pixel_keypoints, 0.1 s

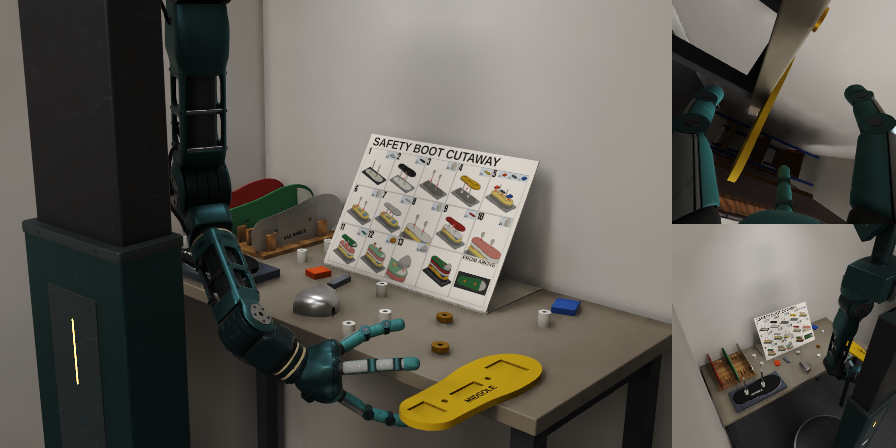R 99 218 1342, 100 -1 7, 1 -96 -26, 148, tips 0 -84 153, 73 42 153, -73 42 153. Base. Camera 662, 0 -96 -27

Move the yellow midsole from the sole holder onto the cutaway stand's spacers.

R487695492564771494569612500t500500500i500500500m500500500 B500500500
